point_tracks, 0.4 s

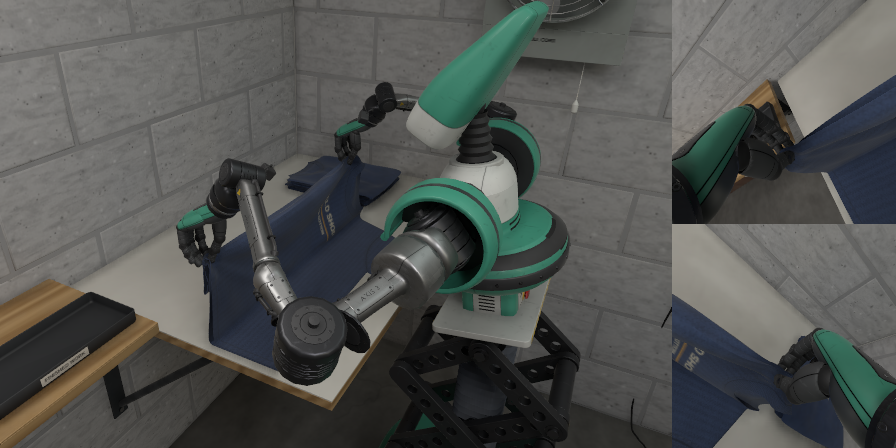R 34 -183 1527, 1 86 51, -89 -23 40, 0, tips 16 42 123, 19 58 126, 3 56 126, -13 50 122, -28 51 109. L -253 63 1051, -4 90 43, 88 23 -41, 0, tips 16 -41 123, 21 -56 126, 4 -54 126, -13 -48 122, -28 -49 109. Base. Camera 1563, 1 -88 -47
0: (346.9, 119.5, 1.465)
1: (350.2, 160.1, 1.523)
2: (343.8, 158.9, 1.531)
3: (0.016, 0.042, 0.123)
4: (0.019, 0.058, 0.126)
5: (0.003, 0.056, 0.126)
6: (-0.013, 0.050, 0.122)
7: (-0.028, 0.051, 0.109)
10: (203.0, 199.4, 0.999)
11: (211.3, 256.3, 1.047)
12: (203.3, 253.8, 1.055)
13: (0.016, -0.041, 0.123)
14: (0.021, -0.056, 0.126)
15: (0.004, -0.054, 0.126)
16: (-0.013, -0.048, 0.122)
17: (-0.028, -0.049, 0.109)
base: (0.000, 0.000, 0.000)

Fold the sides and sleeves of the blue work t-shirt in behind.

0: (358.3, 109.7, 1.438)
1: (361.3, 151.4, 1.495)
2: (354.9, 150.2, 1.503)
3: (0.020, 0.076, 0.102)
4: (0.020, 0.033, 0.114)
5: (0.005, 0.043, 0.119)
6: (-0.012, 0.049, 0.122)
10: (215.0, 186.7, 0.967)
11: (223.2, 246.0, 1.015)
12: (215.0, 243.5, 1.023)
13: (0.021, -0.077, 0.102)
14: (0.019, -0.032, 0.115)
15: (0.005, -0.042, 0.119)
16: (-0.013, -0.047, 0.122)
17: (-0.028, -0.050, 0.109)
